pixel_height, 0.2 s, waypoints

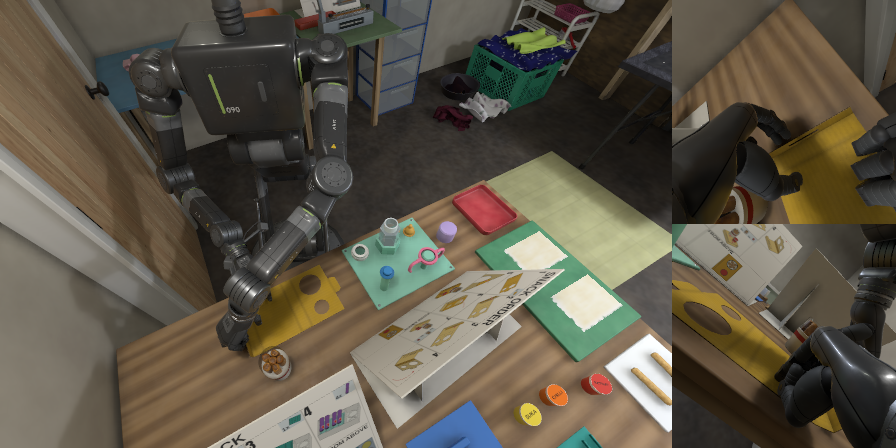R -229 821 335, 29 81 -51, 50 -58 -64, 0, tips 21 44 80, 17 50 125, 6 43 75, -10 40 67, -22 38 60. L -259 781 231, 19 97 12, 83 -23 50, 46, tips 15 -16 124, 23 -77 125, 7 -77 125, -10 -40 66, -21 -39 60. Base. Camera 830, -3 81 58, 100 4 0

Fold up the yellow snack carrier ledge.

R267297001501500501500t500500500i499501500m500500501r500500500l500500500 L249328044500500500500t500500500i500500500r500500500l499500499 B500500500
